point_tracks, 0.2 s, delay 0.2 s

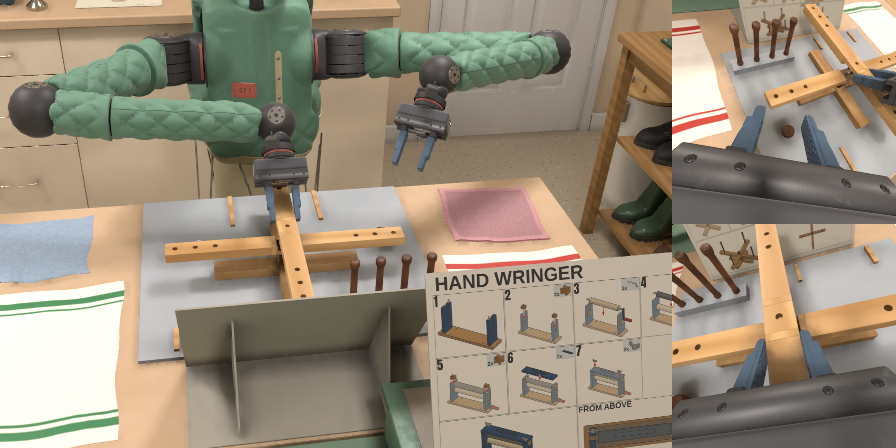R -105 -17 1691, 12 96 -27, -98 7 -16, 40. L 154 -131 1726, -34 92 -22, -91 -26 32, 46. Base. Camera 1060, 3 -82 -56
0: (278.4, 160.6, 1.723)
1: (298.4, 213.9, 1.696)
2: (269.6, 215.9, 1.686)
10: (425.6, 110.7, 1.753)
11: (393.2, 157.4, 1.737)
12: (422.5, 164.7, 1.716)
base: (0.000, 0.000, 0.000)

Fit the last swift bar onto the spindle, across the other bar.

0: (278.6, 160.8, 1.724)
1: (295.8, 214.2, 1.695)
2: (271.9, 215.8, 1.687)
10: (430.0, 109.3, 1.760)
11: (399.6, 156.8, 1.743)
12: (429.3, 163.3, 1.723)
base: (0.000, 0.000, 0.001)
